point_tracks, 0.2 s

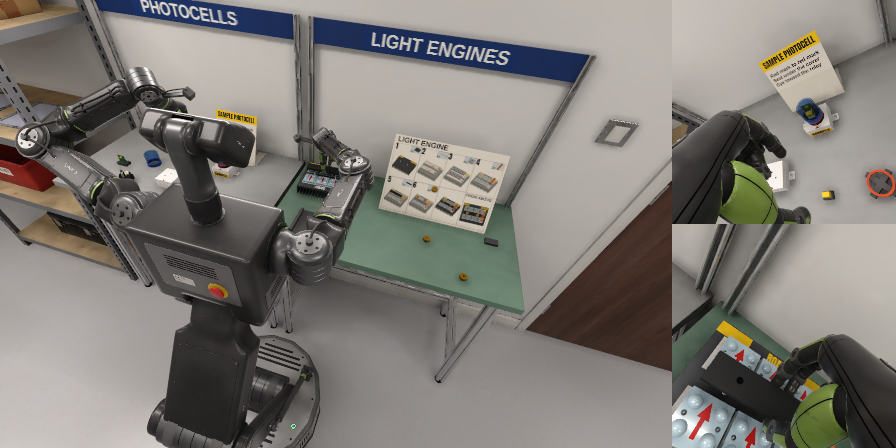R -44 -237 1338, -5 70 72, 27 -68 68, 28, tips 15 25 124, 25 68 125, 6 68 125, -10 43 56, -22 41 51. L -485 -286 1018, -5 71 70, 3 70 -71, 36, tips 15 -12 124, 15 -82 125, 6 -43 74, -10 -40 66, -22 -39 59. Base. Camera 870, 5 -71 -70
0: (325.4, 141.2, 1.252)
1: (322.9, 169.6, 1.322)
2: (326.2, 163.2, 1.354)
3: (0.015, 0.025, 0.124)
4: (0.025, 0.068, 0.125)
5: (0.006, 0.068, 0.125)
6: (-0.010, 0.043, 0.056)
7: (-0.022, 0.041, 0.051)
10: (171.4, 96.0, 0.934)
11: (180.2, 137.7, 0.998)
12: (185.6, 129.0, 1.038)
13: (0.015, -0.012, 0.124)
14: (0.015, -0.082, 0.125)
15: (0.006, -0.043, 0.074)
16: (-0.010, -0.040, 0.066)
17: (-0.022, -0.039, 0.059)
base: (0.000, 0.000, 0.000)

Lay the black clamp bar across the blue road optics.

0: (325.4, 142.4, 1.255)
1: (323.4, 169.7, 1.330)
2: (325.7, 165.2, 1.353)
3: (0.017, 0.042, 0.119)
4: (0.023, 0.058, 0.123)
5: (0.006, 0.060, 0.122)
6: (-0.011, 0.042, 0.056)
7: (-0.021, 0.041, 0.052)
14: (0.015, -0.081, 0.125)
15: (0.006, -0.044, 0.074)
17: (-0.021, -0.039, 0.060)
